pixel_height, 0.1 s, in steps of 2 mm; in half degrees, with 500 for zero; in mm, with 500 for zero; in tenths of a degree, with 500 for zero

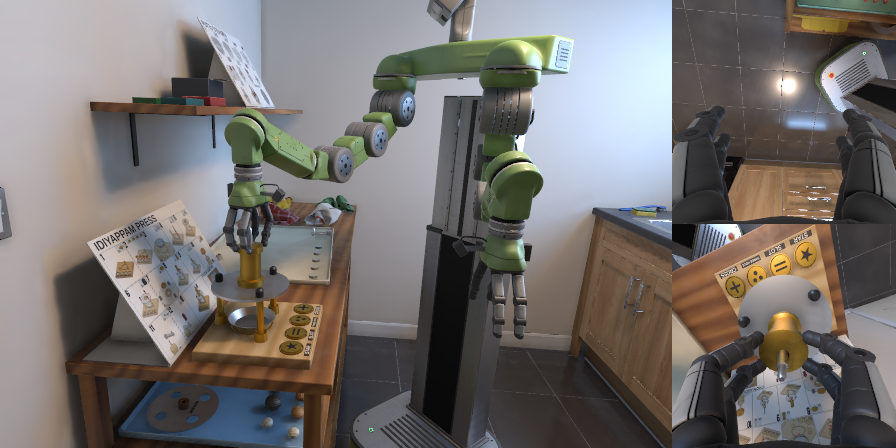R -185 298 902, 0 100 2, -40 2 -92, 41, tips 19 -29 146, 18 28 146, -18 29 146, -18 -29 147. L 312 352 713, 0 100 0, 3 0 100, 126, tips 18 74 147, 18 -74 146, -18 -74 147, -18 74 147. Base. Camera 1378, 1 26 97, 100 -4 0

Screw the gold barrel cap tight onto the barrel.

R249242540500515500484t500507498i500491498m500490497r500511497 L493310513500500500499t500500500i500499500m500500500r500500500 B500500500
